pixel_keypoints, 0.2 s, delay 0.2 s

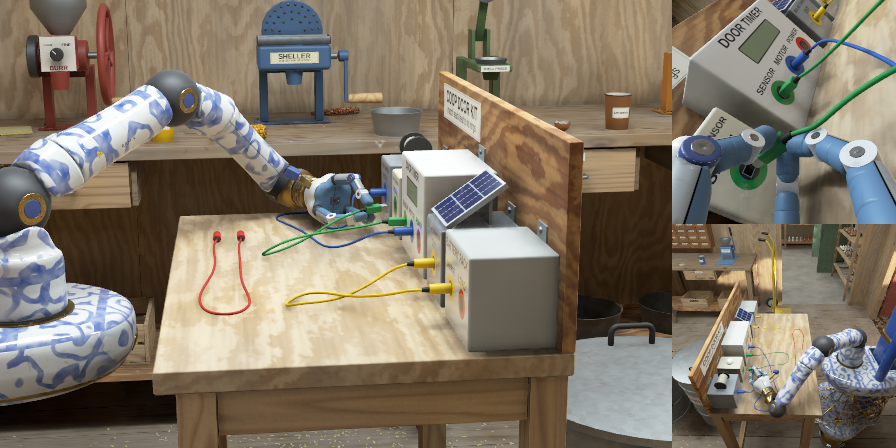R 50 -23 1920, 60 21 -77, -11 98 18, 6, tips 0 -15 146, 7 7 143, -6 7 143. Base. Camera 474, -1 -97 -23

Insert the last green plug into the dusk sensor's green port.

R490459502532470502531487501t500521488i481486486m517486486 B500500500
